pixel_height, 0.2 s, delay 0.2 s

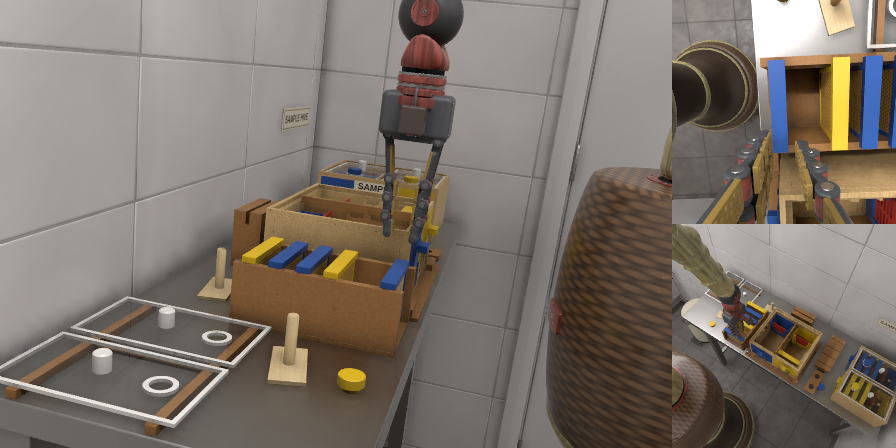R 114 202 870, 0 100 1, -97 0 26, 23. Base. Camera 349, 3 24 97, 99 -11 0

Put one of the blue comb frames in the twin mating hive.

R398245126499500500500
